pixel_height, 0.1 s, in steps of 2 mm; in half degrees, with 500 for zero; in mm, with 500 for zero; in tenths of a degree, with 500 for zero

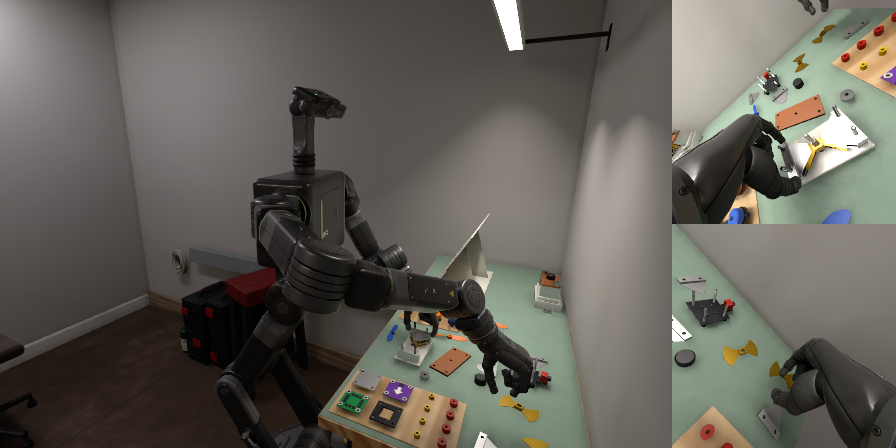R 341 511 624, 0 100 0, 97 0 -23, 11, tips 15 28 124, 15 65 126, 6 44 74, -10 40 66, -21 39 60. L 247 565 939, -1 100 0, -87 -1 50, 37, tips 15 -11 125, 15 -82 126, 6 -45 66, -10 -41 59, -22 -41 54. Base. Camera 1463, 0 25 97, 100 0 0

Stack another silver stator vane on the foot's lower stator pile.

R503388476500500500501t500501500i500500500m500500500r500500500l500500500 L420330447500500500485t500494500i500505500m500500500r500500500l500500500 B500500500
